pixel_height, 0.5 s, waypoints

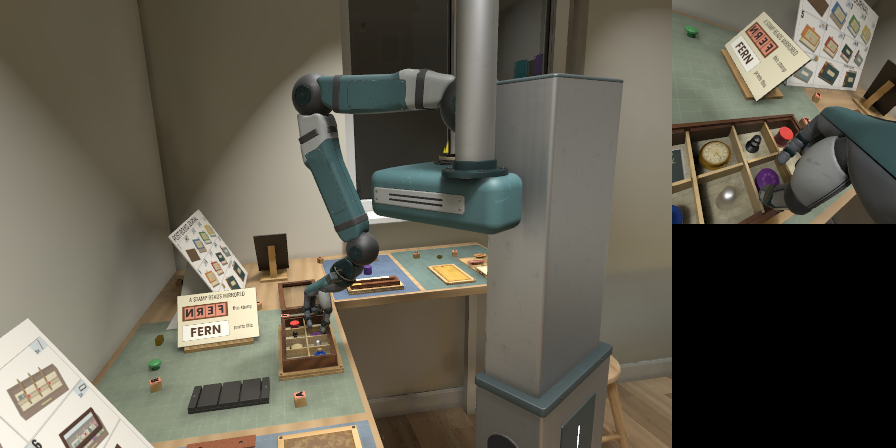R -75 456 930, -14 98 -15, -72 0 70, 19, tips 15 22 125, 15 68 125, 7 43 72. Base. Camera 503, -1 21 98, 100 5 0

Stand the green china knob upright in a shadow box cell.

R314320057500500500499t500502500i500502500m500500502
